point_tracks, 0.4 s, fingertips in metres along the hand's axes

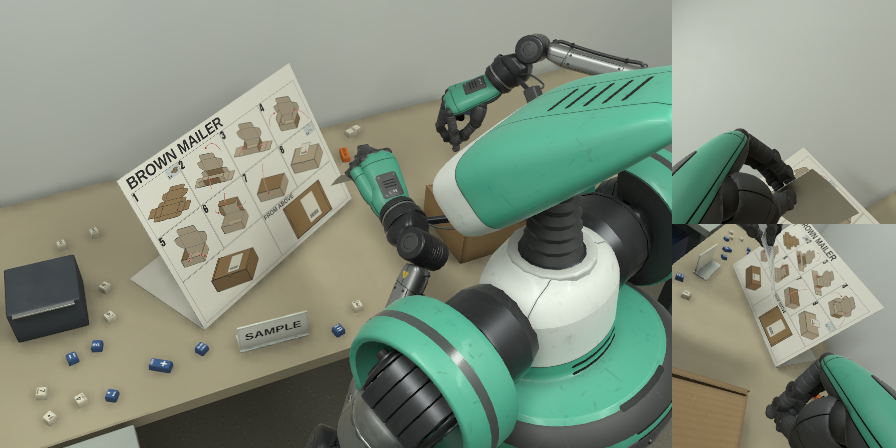R 227 -154 1480, -7 71 70, -99 1 -10, 0, tips 15 48 121, 25 49 125, 5 51 124, -10 41 60, -22 40 54. L 51 -90 1305, -33 -12 94, 23 95 20, 0, tips 15 -44 123, 23 -54 125, 6 -54 124, -10 -43 56, -22 -42 51. Base. Camera 1089, 0 -71 -70
0: (467.3, 87.9, 1.396)
1: (460.8, 141.0, 1.481)
2: (450.4, 141.0, 1.479)
3 thumb: (0.015, 0.048, 0.121)
4 index: (0.025, 0.049, 0.125)
5 middle: (0.005, 0.051, 0.124)
6 ring: (-0.010, 0.041, 0.060)
7 little: (-0.022, 0.040, 0.054)
10: (394.9, 173.1, 1.193)
11: (367.0, 174.8, 1.307)
12: (364.3, 163.1, 1.303)
13 thumb: (0.015, -0.044, 0.123)
14 index: (0.023, -0.054, 0.125)
15 middle: (0.006, -0.054, 0.124)
16 ring: (-0.010, -0.043, 0.056)
17 little: (-0.022, -0.042, 0.051)
base: (0.000, 0.000, 0.000)

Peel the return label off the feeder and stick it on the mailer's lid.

0: (469.0, 87.3, 1.396)
1: (462.9, 140.5, 1.481)
2: (452.5, 140.5, 1.479)
3 thumb: (0.012, 0.044, 0.121)
4 index: (0.027, 0.052, 0.126)
5 middle: (0.004, 0.054, 0.125)
6 ring: (-0.011, 0.041, 0.061)
7 little: (-0.021, 0.040, 0.055)
10: (400.8, 174.5, 1.195)
11: (372.3, 176.2, 1.309)
12: (369.7, 164.6, 1.305)
13 thumb: (0.017, -0.057, 0.118)
14 index: (0.021, -0.044, 0.121)
15 middle: (0.005, -0.047, 0.120)
17 little: (-0.021, -0.042, 0.051)
